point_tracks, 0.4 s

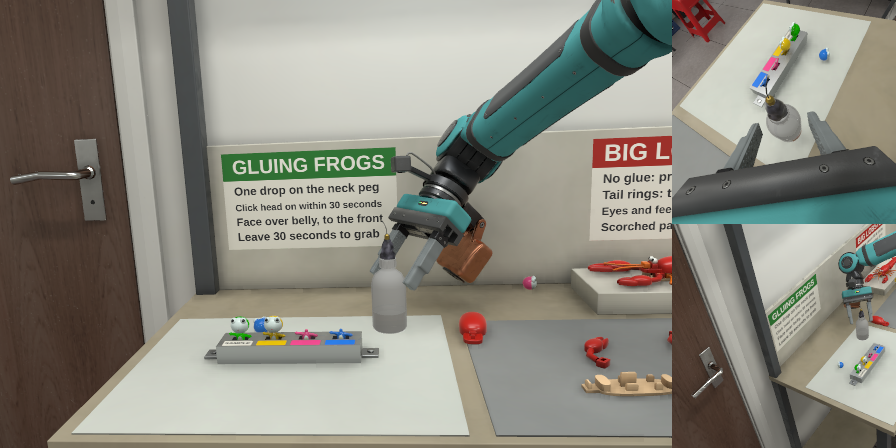R 84 71 840, -53 82 -22, -56 -14 82, 64. Camera 1122, -5 -98 -20
0: (436.1, 204.4, 0.867)
1: (414.2, 279.4, 0.806)
2: (376.2, 267.1, 0.875)

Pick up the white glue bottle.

0: (430.1, 217.2, 0.864)
1: (407.5, 293.5, 0.803)
2: (369.9, 280.0, 0.872)
